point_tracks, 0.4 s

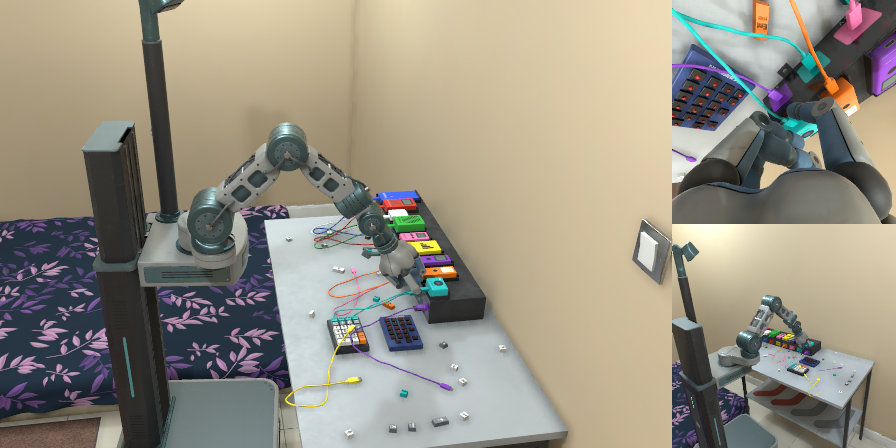R 221 174 1878, 51 72 48, 84 -52 -11, 0, tips 0 21 128, 19 0 158, 0 -19 95, -19 0 158. Base. Camera 1115, 2 -89 -46
0: (395.0, 256.2, 1.821)
1: (412.3, 288.5, 1.879)
2: (418.5, 284.7, 1.877)
3: (0.000, 0.021, 0.128)
4: (0.019, 0.000, 0.158)
5: (0.000, -0.019, 0.095)
6: (-0.019, 0.000, 0.158)
base: (0.000, 0.000, 0.000)

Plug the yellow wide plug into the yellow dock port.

0: (394.3, 254.8, 1.817)
1: (411.7, 287.2, 1.876)
2: (417.9, 283.4, 1.873)
3: (0.000, 0.027, 0.122)
4: (0.021, 0.000, 0.158)
5: (0.000, -0.023, 0.098)
6: (-0.020, 0.000, 0.158)
